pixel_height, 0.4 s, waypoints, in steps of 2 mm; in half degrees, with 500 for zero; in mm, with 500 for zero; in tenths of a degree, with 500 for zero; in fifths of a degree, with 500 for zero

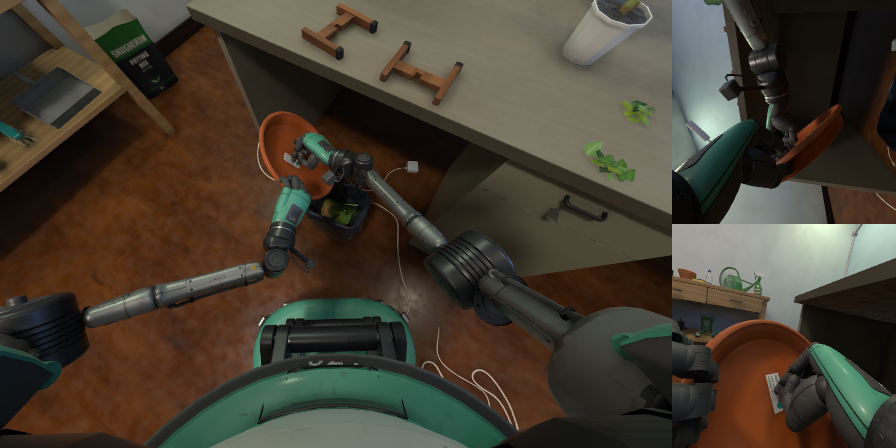R -120 555 408, -72 69 11, -41 -54 73, 0, tips 21 44 81, 19 39 121, 7 44 75, -10 40 66, -22 39 60. L -118 539 292, -37 51 78, -68 42 -60, 0, tips 16 -40 124, 21 -53 126, 6 -52 126, -11 -59 120, -27 -54 108. Base. Head -1 51. Camera 1092, 1 94 34, 100 -1 0

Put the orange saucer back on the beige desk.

R293158265502498490500t501500500i499503501m500500500r500500501l500500500 L287188278496501464500t503463479i497526486m499515490r500506498l501501500 B500500500
